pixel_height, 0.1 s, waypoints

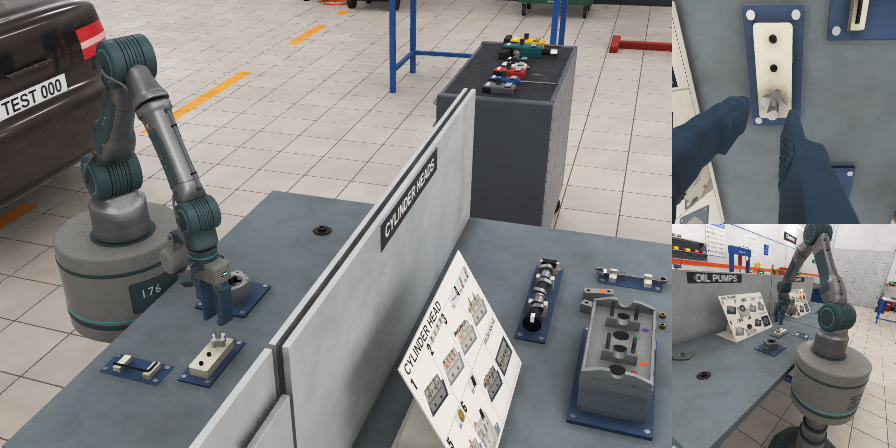R -320 972 1441, 0 100 -1, -78 0 62, 34. Base. Camera 1076, -2 46 89, 100 4 0

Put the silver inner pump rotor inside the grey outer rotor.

R211318089500501501486 B501500500
